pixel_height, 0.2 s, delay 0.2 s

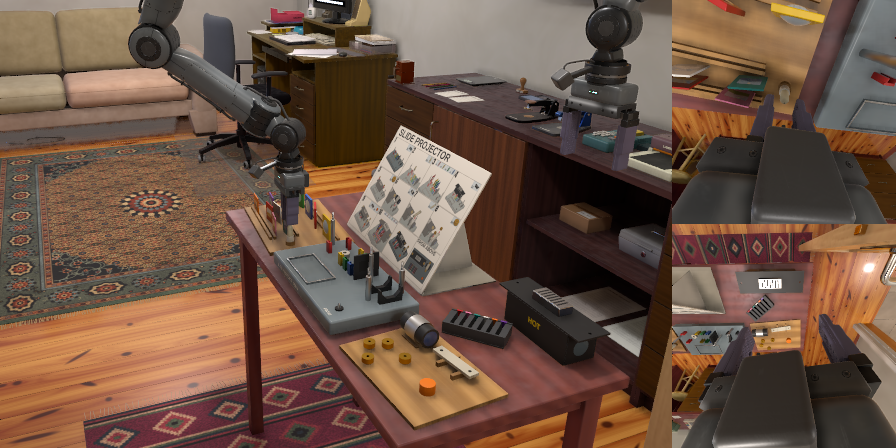R 435 332 1096, 0 100 0, 54 0 -84, 94. L -109 635 1547, 0 100 0, 35 0 -94, 29. Base. Camera 718, 0 39 92, 100 -1 0

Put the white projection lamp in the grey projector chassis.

R593153386 L289228051500500500500 B500500500
